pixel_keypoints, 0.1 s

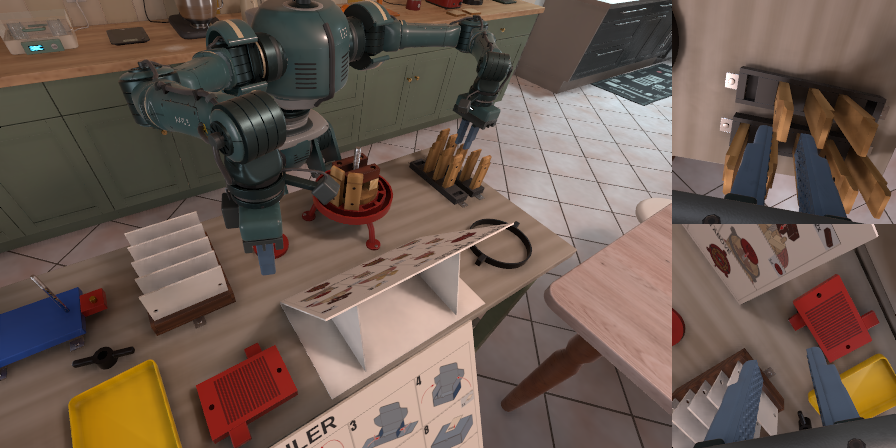R -102 45 495, -6 70 71, 21 71 -68, 36. L 363 -233 953, -8 70 71, -50 -65 58, 20. Base. Camera 677, 6 -70 -71

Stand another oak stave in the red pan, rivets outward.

R422452499 L640326516619378515629389516 B500500500
